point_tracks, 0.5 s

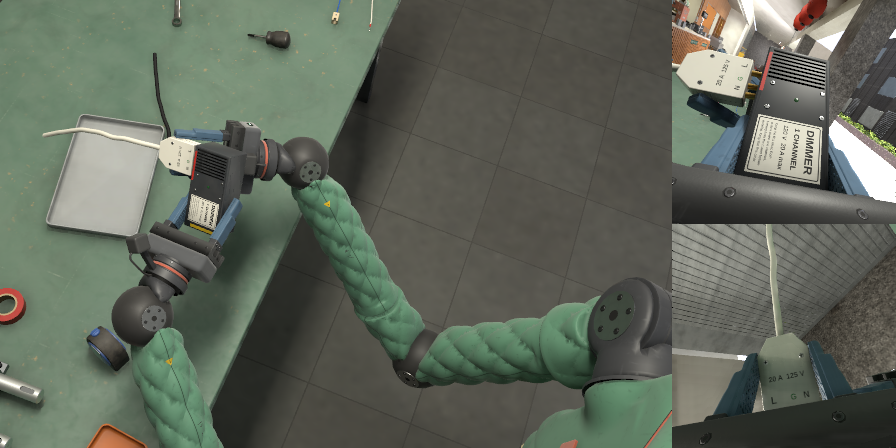R -246 -112 1283, -91 -5 -41, -18 94 30, 49. L -187 -37 1258, 46 -82 34, 87 32 -38, 65. Camera 1389, 9 -46 -88
0: (251.8, 157.8, 1.332)
1: (181.9, 130.4, 1.273)
2: (176.5, 172.6, 1.294)
10: (173.3, 264.5, 1.217)
11: (236.4, 208.0, 1.242)
12: (192.0, 191.0, 1.275)

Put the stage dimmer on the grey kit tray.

0: (257.8, 160.7, 1.329)
1: (188.1, 136.4, 1.270)
2: (183.1, 172.5, 1.288)
10: (172.3, 263.9, 1.218)
11: (230.5, 204.2, 1.245)
12: (190.9, 191.1, 1.274)
